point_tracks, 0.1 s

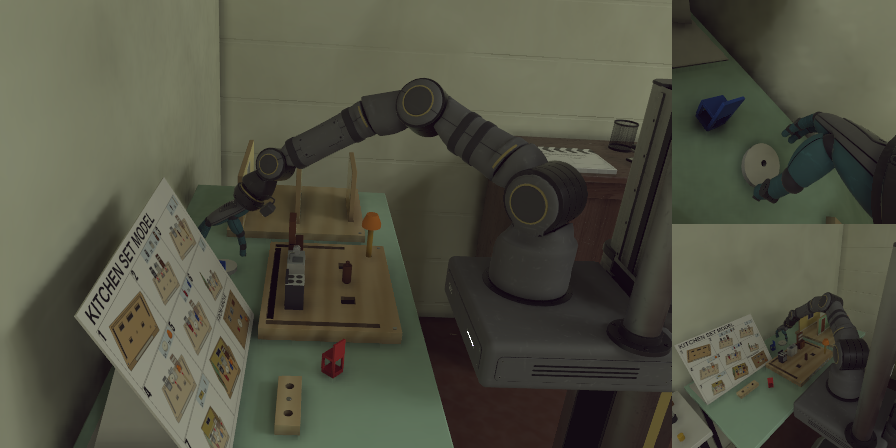R -234 55 1299, -6 91 41, -100 -4 -5, 72, tips 13 -3 104, 18 81 105, 3 81 105. Base. Camera 621, 6 -91 -41
0: (220.1, 195.5, 1.250)
1: (243.4, 250.8, 1.302)
2: (198.3, 248.9, 1.297)
3: (0.013, -0.003, 0.104)
4: (0.018, 0.081, 0.105)
5: (0.003, 0.081, 0.105)
base: (0.000, 0.000, 0.000)

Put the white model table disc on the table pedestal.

0: (220.3, 201.3, 1.256)
1: (243.4, 256.1, 1.307)
2: (198.5, 254.3, 1.302)
4: (0.018, 0.082, 0.105)
5: (0.003, 0.082, 0.105)
